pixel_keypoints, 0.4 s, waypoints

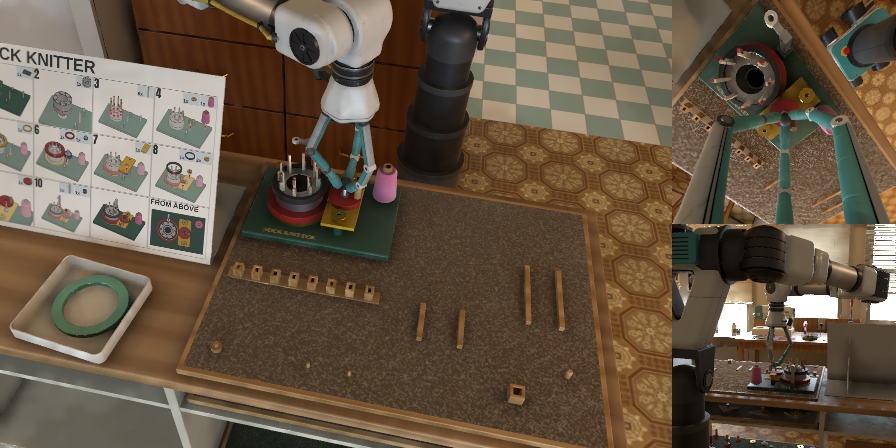R 15 -69 1013, -3 69 72, 99 -6 11, 11, tips 0 -11 198, 13 7 200, -9 7 199. Base. Camera 1583, 4 -69 -72

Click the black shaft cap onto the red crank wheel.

R512351501502439501514438500t500513495i479490491m517490493 B500500500
